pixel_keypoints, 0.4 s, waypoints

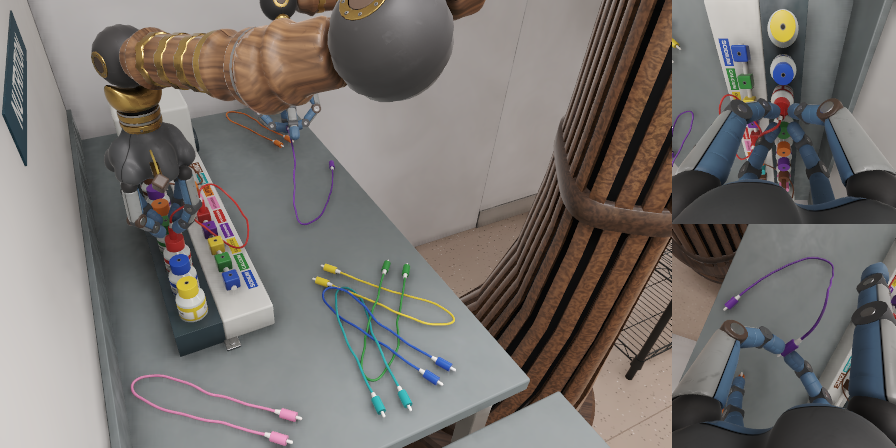R -108 -216 1203, 6 96 26, -98 11 -15, 6, tips 0 -12 161, 129 0 171, 0 14 161, -118 0 176. L -286 -6 870, -1 78 63, -34 59 -73, 23, tips 0 21 179, 21 0 178, 0 -21 178, -20 0 178. Base. Camera 1562, 1 -78 -63

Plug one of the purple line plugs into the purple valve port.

R430251472434327427424328430t500516486i500500500m499474477r501500501 L322358492336462500347434504t500503500i503500501m500496501r497500501 B500500500
